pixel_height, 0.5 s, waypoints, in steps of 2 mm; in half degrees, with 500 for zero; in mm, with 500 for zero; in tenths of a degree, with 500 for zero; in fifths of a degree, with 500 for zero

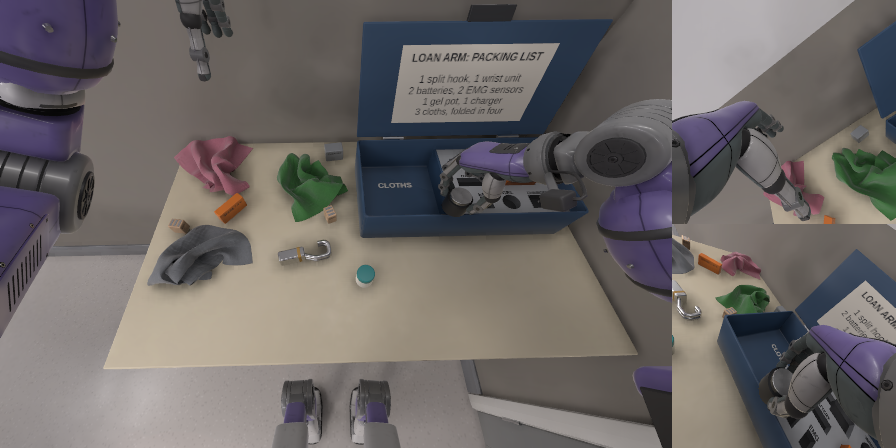R 228 378 274, 0 100 -1, -58 1 81, 39, tips 15 19 124, 24 72 125, 6 73 125, -10 42 56. L -174 187 398, 0 100 0, 0 0 -100, 96, tips 15 12 123, 21 -106 124, 4 -106 125, -13 -107 122. Base. Head 0 60. Camera 1284, 0 87 50, 100 0 0

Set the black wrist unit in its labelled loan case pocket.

R502161452501571500485t501521495i498489497m500489497r500499500 L213047548
